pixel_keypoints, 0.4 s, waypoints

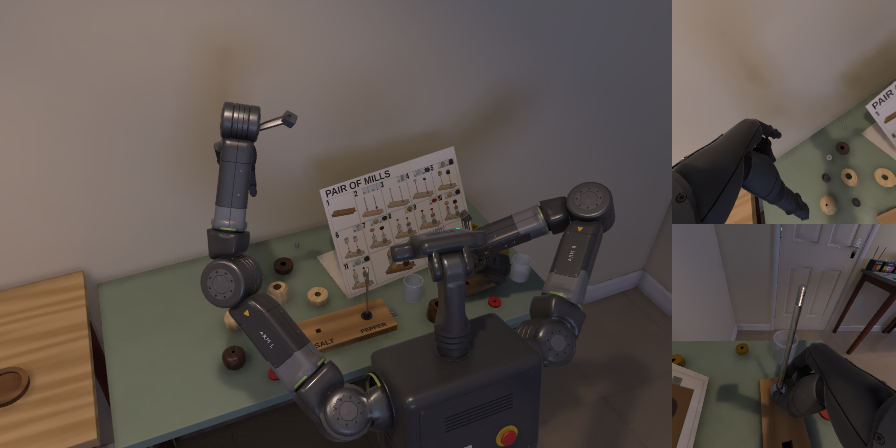R 411 125 1619, 5 38 92, 100 2 -6, 3, tips 16 34 124, 16 60 126, 6 44 69, -10 40 61, -21 40 55. L -199 -104 1335, 2 78 63, 36 58 -73, 72, tips 15 12 123, 16 -105 124, 6 -44 74, -10 -40 66, -21 -39 60. Base. Camera 1164, -2 -78 -63

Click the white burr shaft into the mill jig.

R661531484649554485654554485t500508498i501490497m500500495r500500497l500500498 L403358500415445500405412500t500500500i500500500m500500500r500500500l500501500 B500500500
